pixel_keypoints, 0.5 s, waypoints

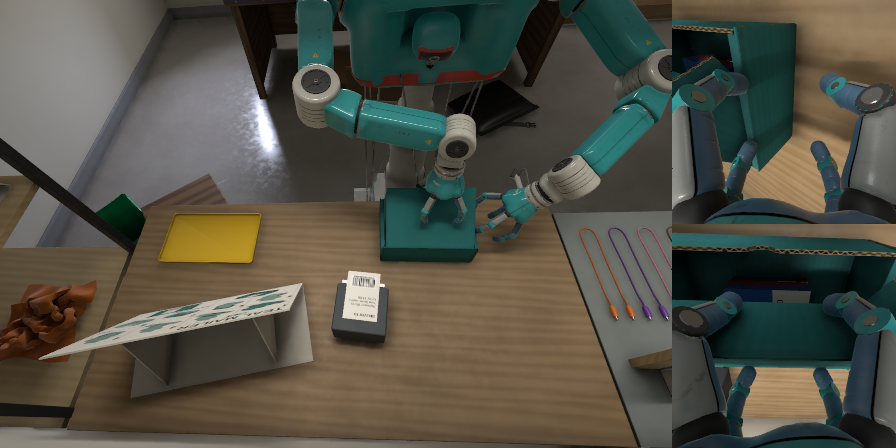R 249 -36 809, 7 61 79, 68 55 -48, 89, tips 0 -52 123, 49 0 123, 0 51 123, -48 0 123. L 380 -5 839, -50 43 75, 65 -39 65, 79, tips 0 46 123, 46 0 123, 0 -46 123, -47 0 123. Base. Camera 810, -7 -52 -85

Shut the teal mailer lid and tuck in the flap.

R607419537579460529618495516t500494500i507500500m500507500r492500500 L690464508654486510638511506t500500500i493500500m500500501r500500500 B500500500
